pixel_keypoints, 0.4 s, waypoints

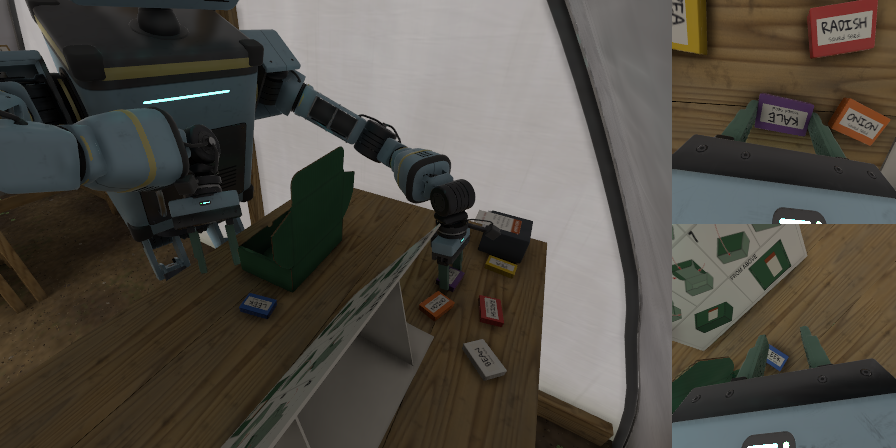R -209 69 554, 22 97 3, -91 22 -35, 45. L 284 127 761, 15 89 44, -64 42 -64, 69. Base. Camera 544, 1 -83 -56

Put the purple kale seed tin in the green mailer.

L611457443604539449617516444 B500500500
